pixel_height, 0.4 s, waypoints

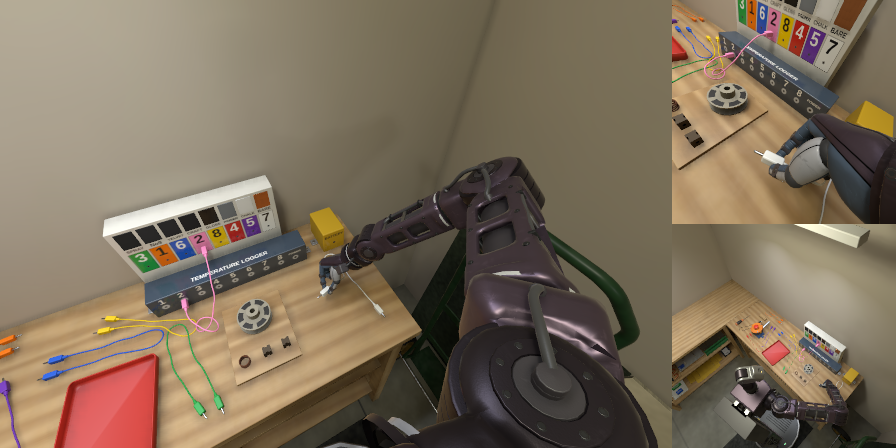R -23 632 381, -15 91 -38, -68 19 71, 3, tips 14 28 104, 14 49 106, 6 38 53, -9 36 47, -18 35 43. Base. Head -37 46. Camera 724, 0 72 69, 100 0 0

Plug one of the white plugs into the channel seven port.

R316284091494546497497t501510497i501490497r500500500l501499501 B500500500
